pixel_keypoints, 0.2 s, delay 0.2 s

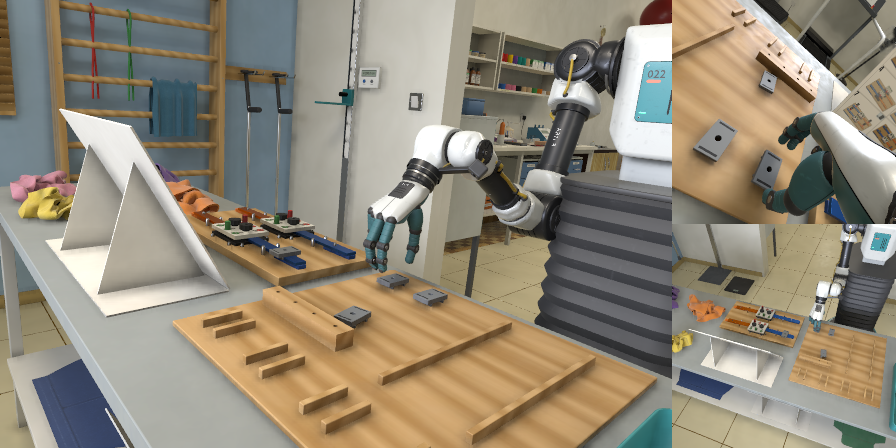R 103 63 859, -7 97 24, -77 11 -63, 60, tips 15 9 124, 24 84 125, 7 85 125, -10 40 66, -21 39 60. Base. Camera 315, 7 -97 -24

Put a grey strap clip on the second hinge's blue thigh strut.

R562475510572569510539580506t500500500i500501500m500500500r500500500l500500500 B500500500
